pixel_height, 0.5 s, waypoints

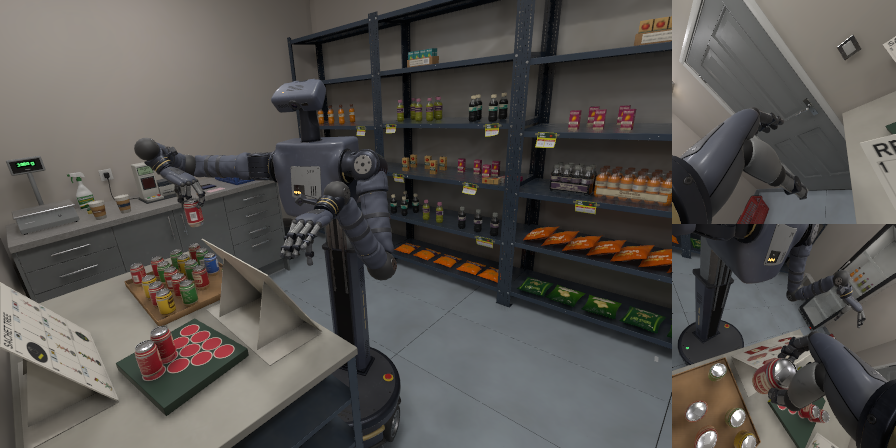R -524 317 1185, 0 100 0, 98 0 -22, 45, tips 16 16 124, 25 77 125, 6 77 125, -10 42 56, -22 42 51. L -125 367 791, -26 82 -51, 37 57 73, 96, tips 15 12 123, 21 -106 124, 4 -106 125, -13 -107 122, -28 -104 102. Base. Camera 694, -3 34 94, 100 9 0

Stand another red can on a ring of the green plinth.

R172218386500565500485t502527493i498486497m500487496r500500501l500500500 L298256328500500500500 B500500500
